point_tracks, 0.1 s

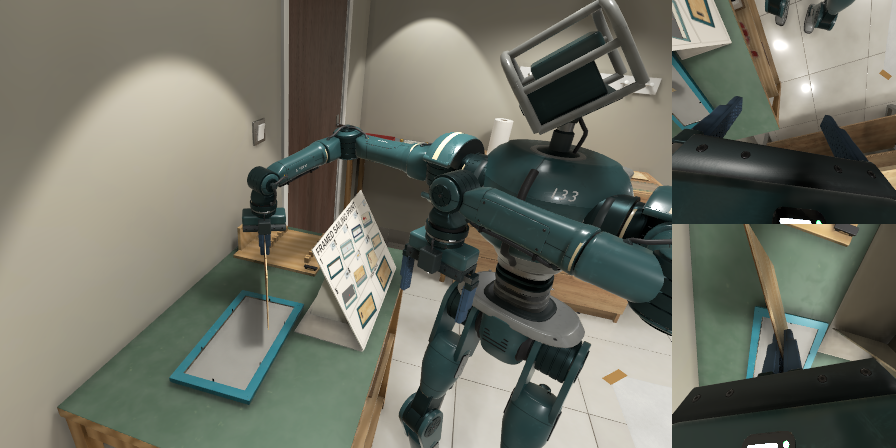R -196 71 1097, -7 85 51, 98 -3 19, 2. L 174 134 720, -6 89 45, 67 37 -64, 110. Base. Camera 744, 6 -89 -45
0: (262.9, 210.8, 1.035)
1: (259.8, 248.9, 1.095)
2: (268.0, 248.5, 1.099)
10: (443.1, 239.3, 0.666)
11: (462.7, 315.7, 0.678)
12: (402.9, 280.5, 0.761)
base: (0.000, 0.000, 0.000)

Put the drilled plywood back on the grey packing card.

0: (262.7, 219.8, 0.988)
1: (260.4, 258.7, 1.049)
2: (268.1, 258.9, 1.050)
10: (443.3, 239.2, 0.665)
11: (462.8, 315.7, 0.678)
12: (403.0, 280.5, 0.761)
